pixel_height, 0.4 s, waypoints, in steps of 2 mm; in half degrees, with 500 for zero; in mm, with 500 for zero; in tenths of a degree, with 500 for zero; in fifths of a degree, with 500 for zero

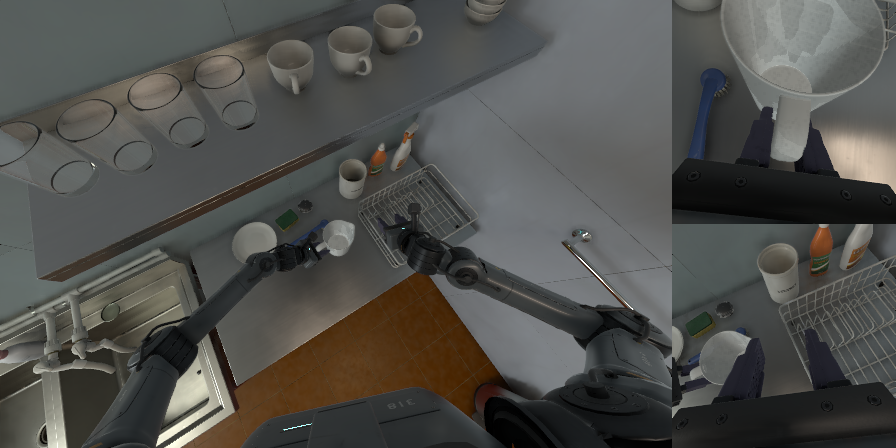R 166 647 262, -19 69 69, 97 0 26, 45. L -50 864 231, 54 76 36, 55 0 -83, 26. Base. Head -10 69. Camera 1849, 0 93 36, 100 0 0

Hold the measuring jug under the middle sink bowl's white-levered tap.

R388220601 L317260509499475500474 B500500500
